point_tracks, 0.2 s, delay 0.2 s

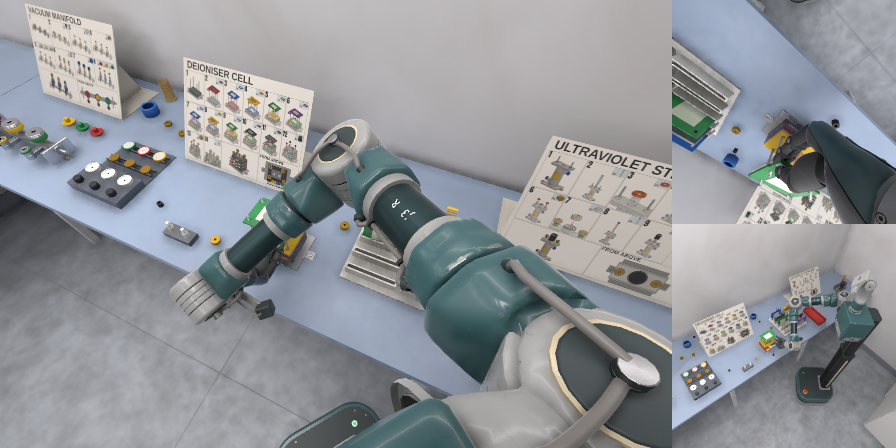R -133 44 689, 39 -72 58, -4 61 79, 0, tips 14 40 124, 24 53 125, 7 54 126, -10 43 56, -22 41 51. Base. Head -27 55. Camera 718, 0 -57 -82
0: (245.9, 287.5, 0.620)
1: (275.1, 239.9, 0.681)
2: (276.1, 244.9, 0.697)
3: (0.014, 0.040, 0.124)
4: (0.024, 0.053, 0.125)
5: (0.007, 0.054, 0.126)
6: (-0.010, 0.043, 0.056)
7: (-0.022, 0.041, 0.051)
base: (0.000, 0.000, 0.000)
head: (-0.468, 0.961)

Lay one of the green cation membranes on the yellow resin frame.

0: (247.5, 290.6, 0.630)
1: (275.9, 242.9, 0.690)
2: (276.5, 247.6, 0.706)
3: (0.020, 0.077, 0.104)
4: (0.020, 0.034, 0.116)
5: (0.004, 0.031, 0.111)
6: (-0.010, 0.044, 0.055)
7: (-0.021, 0.041, 0.052)
